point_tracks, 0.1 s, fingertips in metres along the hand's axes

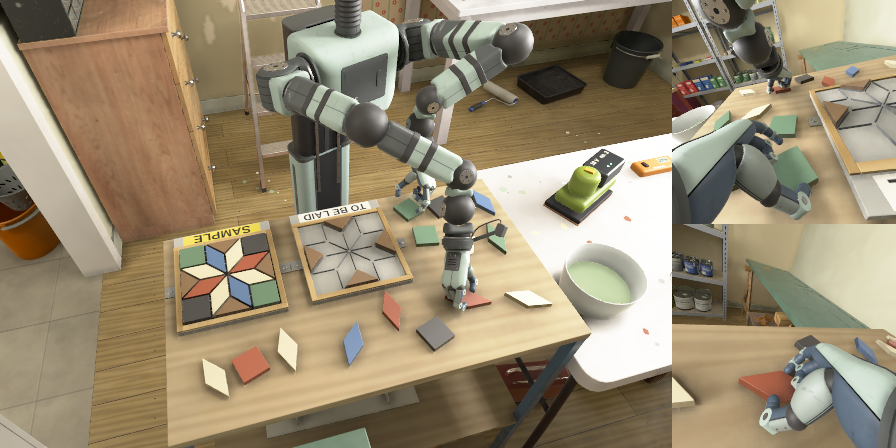R 289 166 1022, 41 78 48, -53 63 -57, 21, tips 13 15 91, 14 61 91, 6 37 60, -8 34 54. L 182 -53 1194, -46 81 37, -60 -59 55, 41, tips 13 -3 98, 13 -76 98, 5 -37 62, -8 -34 56. Base. Camera 874, -1 -68 -73
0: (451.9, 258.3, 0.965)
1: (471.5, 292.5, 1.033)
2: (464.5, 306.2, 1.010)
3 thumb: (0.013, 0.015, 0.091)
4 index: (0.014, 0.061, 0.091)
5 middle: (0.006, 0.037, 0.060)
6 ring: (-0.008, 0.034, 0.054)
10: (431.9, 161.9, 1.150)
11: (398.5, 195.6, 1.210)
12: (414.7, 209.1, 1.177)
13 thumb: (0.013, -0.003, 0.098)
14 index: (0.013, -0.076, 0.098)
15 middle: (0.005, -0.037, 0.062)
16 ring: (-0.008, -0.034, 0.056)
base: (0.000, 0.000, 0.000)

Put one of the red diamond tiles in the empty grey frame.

0: (448.6, 253.6, 0.954)
1: (467.4, 290.2, 1.020)
2: (463.3, 299.0, 1.005)
3 thumb: (0.014, 0.021, 0.090)
4 index: (0.015, 0.056, 0.090)
5 middle: (0.006, 0.037, 0.057)
6 ring: (-0.008, 0.034, 0.052)
10: (432.0, 162.0, 1.149)
11: (398.5, 195.7, 1.210)
12: (414.8, 209.3, 1.177)
14 index: (0.012, -0.076, 0.098)
